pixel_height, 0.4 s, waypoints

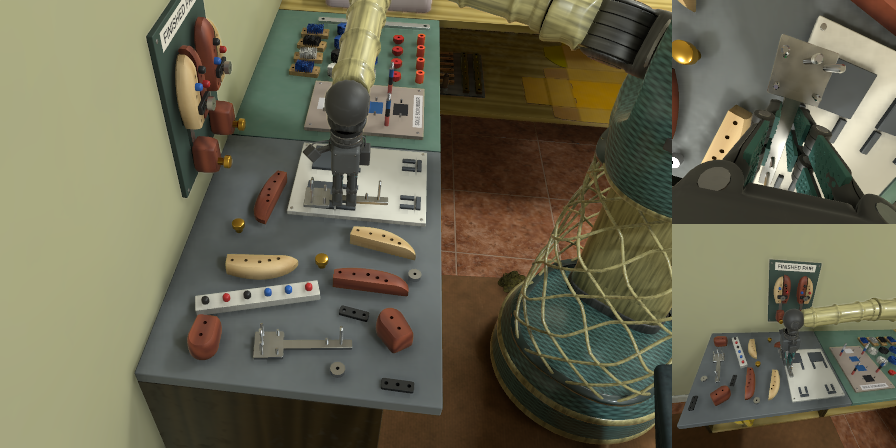R 32 879 955, 0 100 0, 5 0 100, 18. Base. Camera 953, 1 71 70, 100 -2 0

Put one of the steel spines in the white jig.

R368184066500505500482 B500500500
